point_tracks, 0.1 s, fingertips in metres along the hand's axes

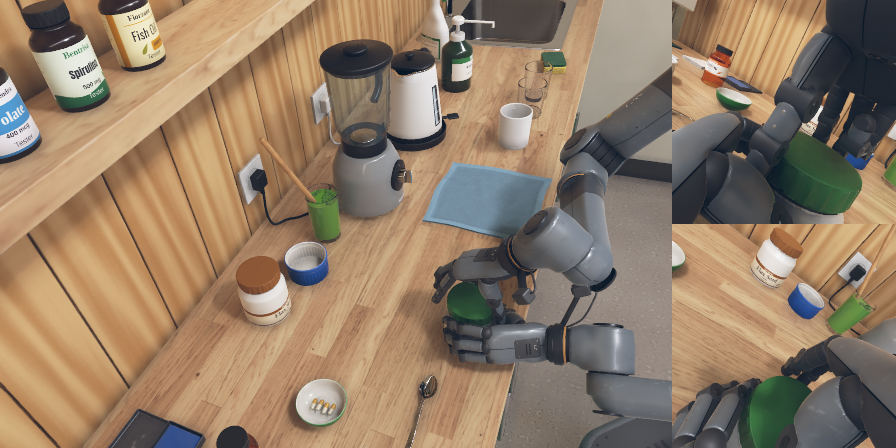R 232 140 926, 10 75 66, -81 -32 49, 96, tips 19 -9 123, 29 106 124, 6 106 125, -13 40 67. L 239 168 953, -44 -18 88, 89 -26 39, 87, tips 21 11 122, 28 -93 125, 6 -93 126, -16 -90 121. Camera 1721, -11 -75 -65
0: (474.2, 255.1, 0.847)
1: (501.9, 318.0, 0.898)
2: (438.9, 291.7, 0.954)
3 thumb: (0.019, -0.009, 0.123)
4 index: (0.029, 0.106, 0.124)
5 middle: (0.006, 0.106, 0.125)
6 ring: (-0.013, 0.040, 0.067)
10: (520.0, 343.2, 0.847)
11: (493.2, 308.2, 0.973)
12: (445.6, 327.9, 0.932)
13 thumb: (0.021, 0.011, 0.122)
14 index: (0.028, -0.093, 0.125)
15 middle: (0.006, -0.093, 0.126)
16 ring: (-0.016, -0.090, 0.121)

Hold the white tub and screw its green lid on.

0: (475.3, 255.4, 0.847)
1: (503.7, 317.8, 0.898)
2: (440.2, 292.4, 0.954)
3 thumb: (0.008, -0.024, 0.116)
6 ring: (-0.013, 0.040, 0.066)
10: (518.0, 344.6, 0.846)
11: (489.3, 310.4, 0.969)
12: (447.8, 327.5, 0.935)
13 thumb: (0.021, -0.033, 0.125)
14 index: (0.026, -0.069, 0.124)
15 middle: (0.006, -0.066, 0.121)
16 ring: (-0.017, -0.084, 0.121)
